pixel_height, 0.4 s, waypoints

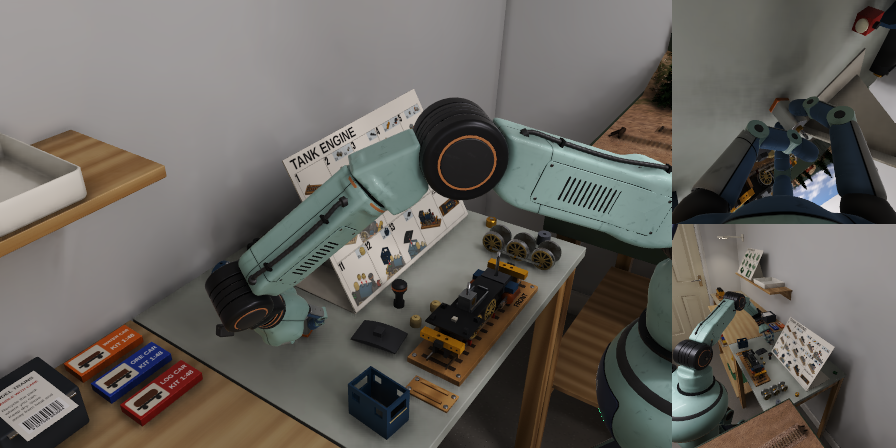R -82 719 849, 26 74 62, 28 -67 68, 26, tips 0 28 104, 16 6 144, -16 6 144. Base. Camera 744, -2 52 85, 100 3 0

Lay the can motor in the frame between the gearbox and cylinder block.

R303317041494501504485t500500500i484497492m517499492 B500500500
